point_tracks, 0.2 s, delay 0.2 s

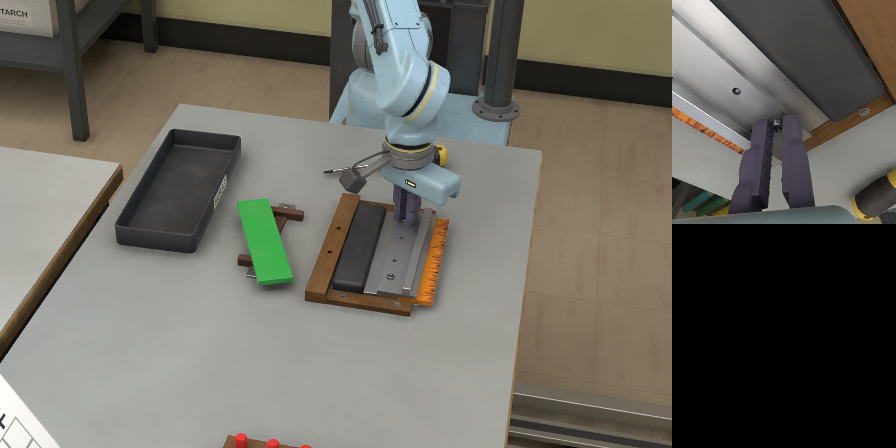R 93 -16 1547, -3 82 57, -74 -40 54, 9. Camera 903, 3 -82 -57
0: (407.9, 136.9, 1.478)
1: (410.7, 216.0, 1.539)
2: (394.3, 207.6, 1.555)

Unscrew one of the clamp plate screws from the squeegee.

0: (406.8, 137.1, 1.477)
1: (413.1, 215.2, 1.541)
2: (389.8, 209.2, 1.551)
